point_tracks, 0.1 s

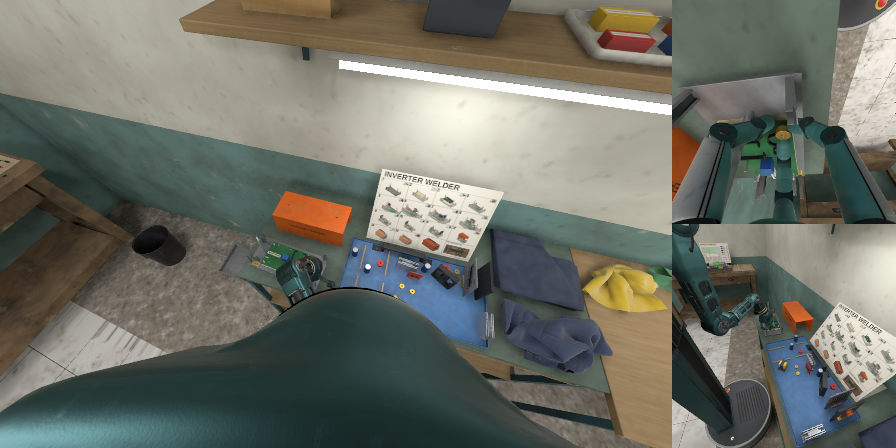R -123 195 842, -26 38 89, -83 38 -41, 21, tips 0 -22 154, 12 7 153, -17 10 152. Base. Camera 852, 0 -54 -84
0: (307.0, 268.5, 0.736)
1: (306.9, 272.5, 0.850)
2: (297.3, 277.6, 0.834)
3: (0.000, -0.022, 0.154)
4: (0.012, 0.007, 0.153)
5: (-0.017, 0.010, 0.152)
base: (0.000, 0.000, 0.000)

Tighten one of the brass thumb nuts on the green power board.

0: (306.5, 267.6, 0.737)
1: (304.3, 272.8, 0.848)
2: (299.0, 275.6, 0.839)
3: (0.000, 0.010, 0.135)
4: (-0.022, -0.012, 0.123)
5: (0.017, -0.010, 0.125)
